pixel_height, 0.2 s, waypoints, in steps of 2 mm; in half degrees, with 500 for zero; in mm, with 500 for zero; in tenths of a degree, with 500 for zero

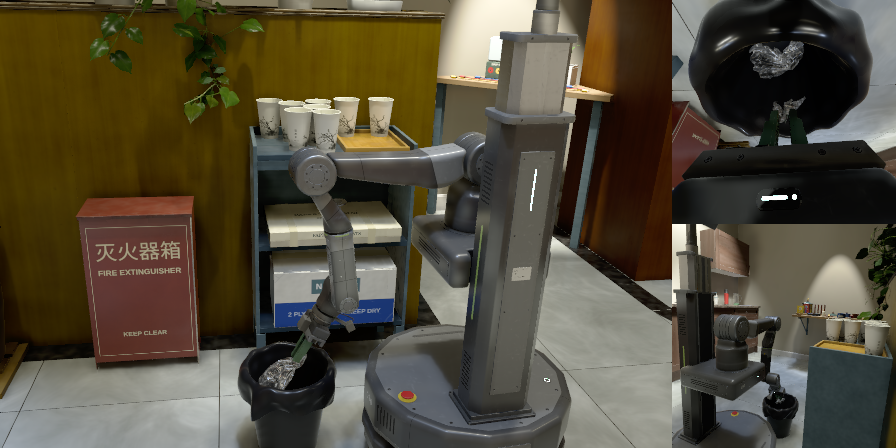R -82 945 1513, -50 86 -12, 25 0 -97, 14. Base. Camera 1229, 1 35 94, 100 -3 0

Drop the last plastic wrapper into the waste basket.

R296355142500500500540 B500500500
